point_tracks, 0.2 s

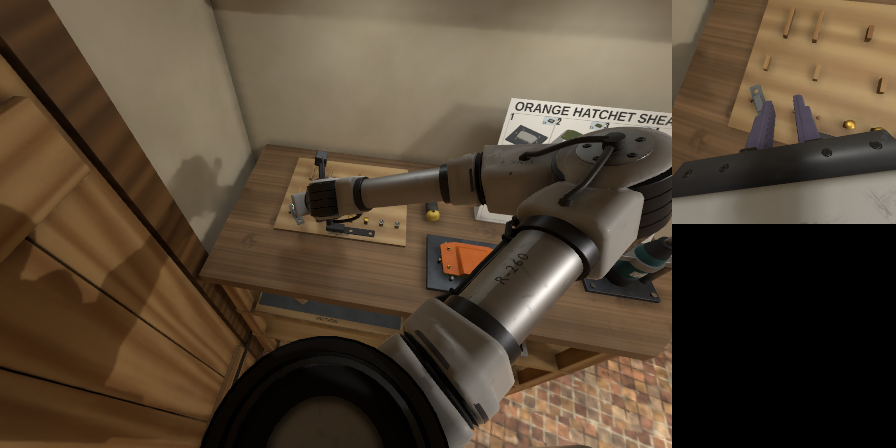R -52 -56 743, -17 -6 98, 96 -23 15, 24. Base. Camera 640, 0 -61 -79
0: (319.6, 199.2, 0.625)
1: (305.0, 202.1, 0.740)
2: (322.4, 198.2, 0.746)
base: (0.000, 0.000, 0.000)

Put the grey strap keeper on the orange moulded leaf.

0: (306.9, 198.1, 0.637)
1: (289.8, 204.6, 0.747)
2: (306.4, 199.1, 0.759)
